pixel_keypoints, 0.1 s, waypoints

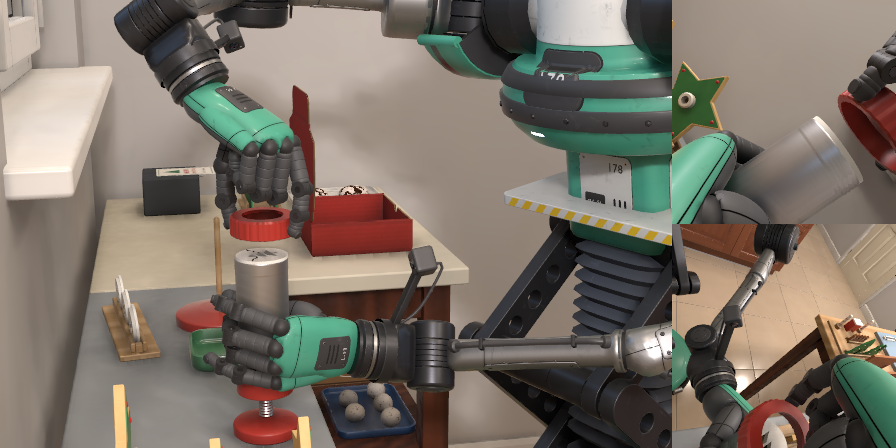R -72 -4 1002, 1 97 25, 89 11 -45, 37, tips 16 11 124, 15 83 125, 6 45 62, -10 43 56, -22 42 51. L -113 86 1035, -91 -26 33, 37 -13 92, 5, tips 22 -26 126, 25 -56 122, 6 -37 103, -10 -35 100, -28 -75 110. Camera 453, -1 -97 -24

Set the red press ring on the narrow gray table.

R427322535421492538441505529t501525496i503476496m500500500r500500500l500500500 L494677499392621497383627502t500484497i497509497m501506491r501506492l500500500
